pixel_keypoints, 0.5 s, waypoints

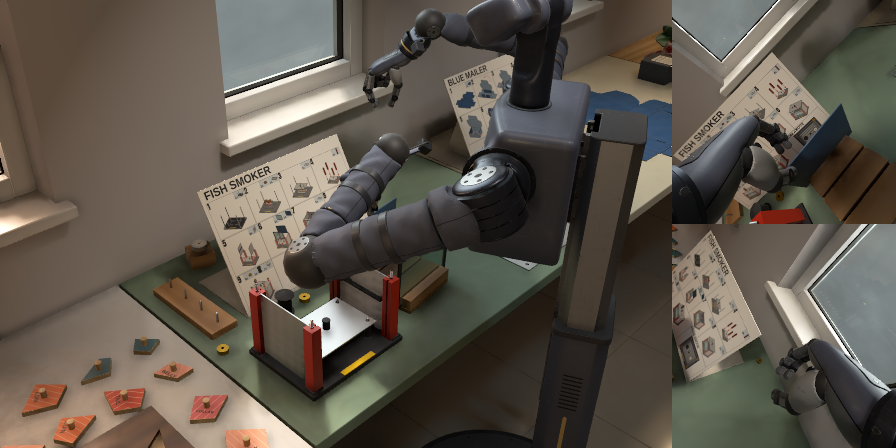R 118 -306 1880, 1 85 53, -98 -9 16, 22, tips 15 28 125, 24 65 125, 6 66 126, -10 40 66, -22 39 60. L 66 -38 1687, -1 83 56, 53 48 -70, 27, tips 15 -26 124, 24 -68 126, 7 -67 125, -10 -40 66, -22 -39 59. Base. Camera 1062, -1 -85 -53

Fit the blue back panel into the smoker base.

R547247500554317500538315500t500500500i500501500m500500500r500500500l500500499 L536399527540472529526463522t500500500i500500500m500500500r500500500l500500500 B500500500
